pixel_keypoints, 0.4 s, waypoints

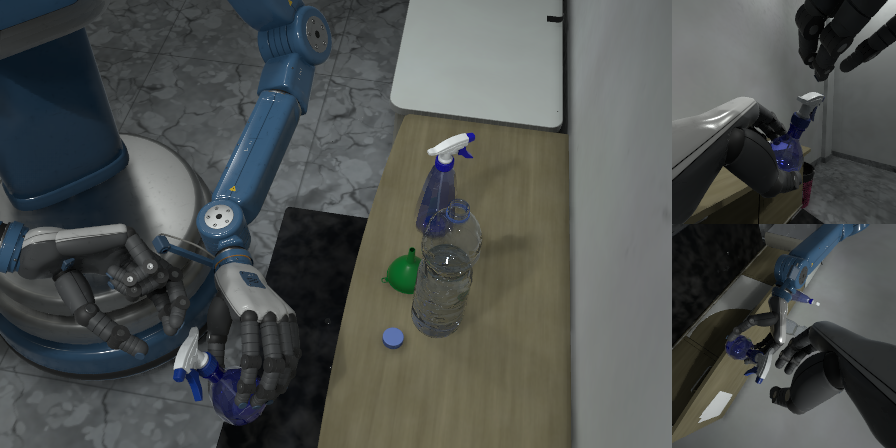R -242 142 987, 66 75 -7, 61 -47 64, 36, tips 21 38 177, 34 95 179, 8 95 178, -14 57 94, -31 55 85. L -154 245 1109, -13 98 -13, -64 2 77, 66, tips 21 -22 177, 30 -107 178, 6 -111 178, -18 -106 172, -39 -106 155. Camera 1151, 0 -61 -79

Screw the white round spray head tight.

R261552492308668490330643510t500500500m500500500r500500500l500500500 L407623500384738495409749505t502459490i499521496m501513497r500504499l500499500
